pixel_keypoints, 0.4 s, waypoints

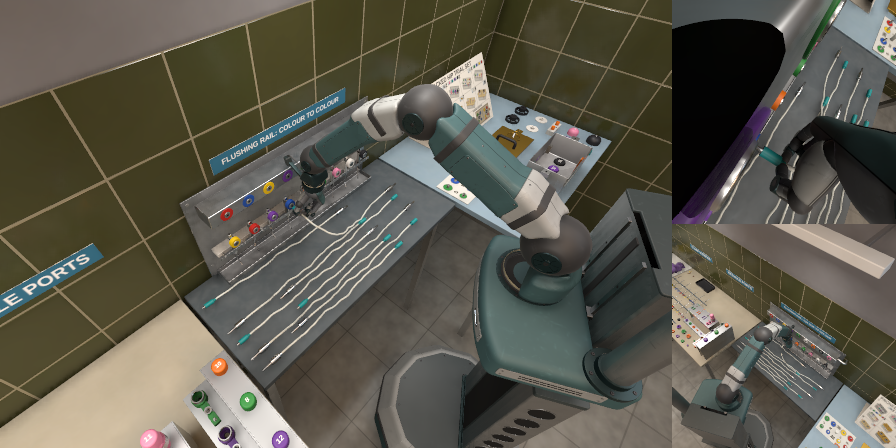R -111 -21 1126, -56 74 38, 60 4 80, 0, tips 18 37 106, 19 54 108, 7 44 63. Base. Camera 983, 1 -66 -75

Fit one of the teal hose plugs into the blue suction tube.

R483442502460486502464487502t502515491i503485490m500501500 B500500500
